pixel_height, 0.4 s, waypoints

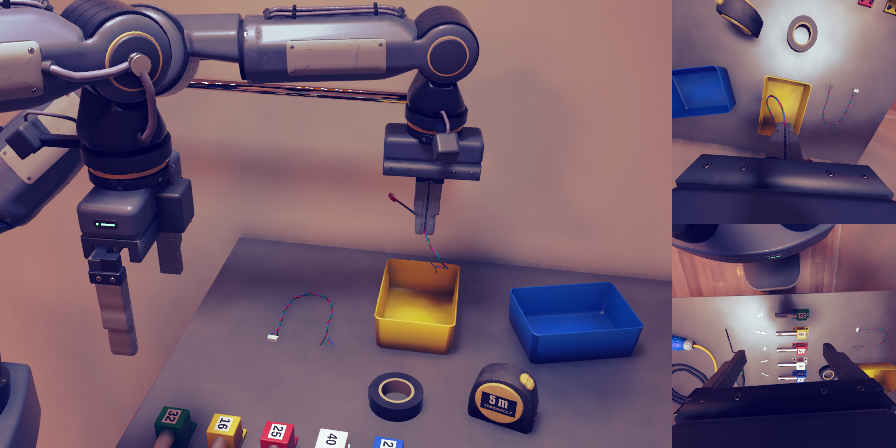R -165 397 557, 0 100 0, 14 0 99, 110. L 108 472 819, -3 100 3, -100 -3 7, 1. Camera 629, 0 50 87, 100 0 0

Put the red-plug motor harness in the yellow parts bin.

R148297232500500500500 L425264097498555500499
